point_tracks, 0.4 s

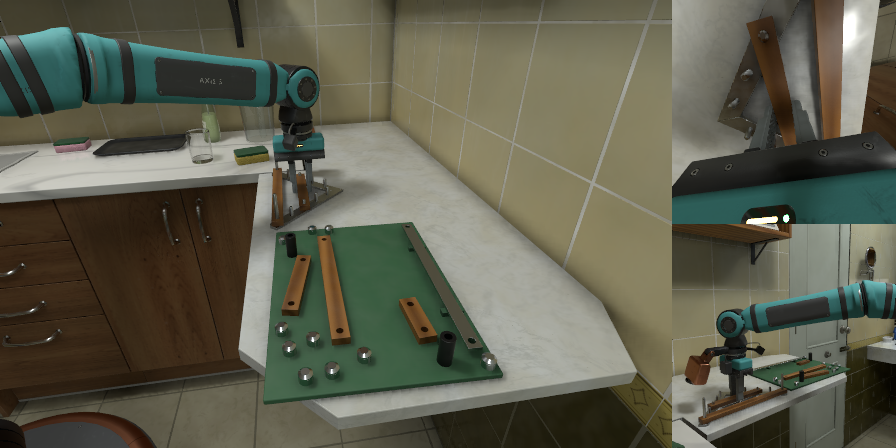R -81 -88 855, 3 87 49, -99 10 -11, 22. Camera 1270, -3 -87 -49
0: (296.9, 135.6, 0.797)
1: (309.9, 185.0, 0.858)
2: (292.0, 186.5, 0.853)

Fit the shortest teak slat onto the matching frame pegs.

0: (296.5, 132.2, 0.792)
1: (311.9, 182.0, 0.853)
2: (289.2, 183.9, 0.847)
